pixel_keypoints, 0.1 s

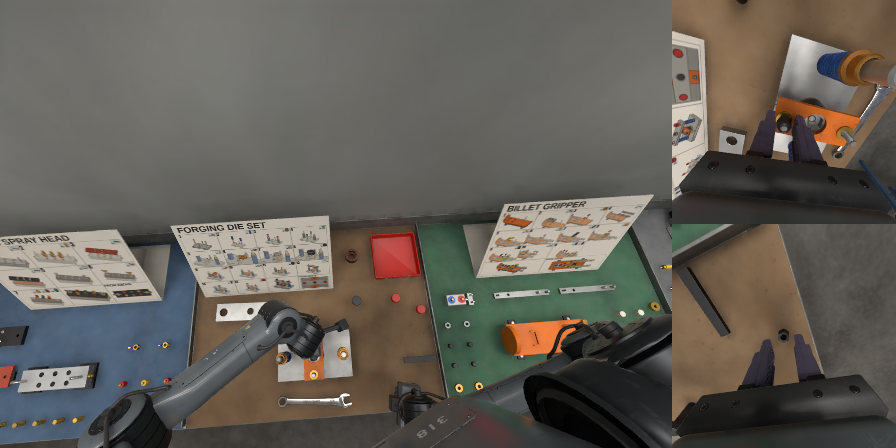R 180 484 823, 0 36 93, -11 93 -36, 30. L -67 324 841, 0 37 93, 14 92 -36, 26. Base. Head -29 69. Camera 996, 0 -36 -93

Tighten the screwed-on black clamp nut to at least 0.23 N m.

R573771500 L472667501480679503471657499 B500500500
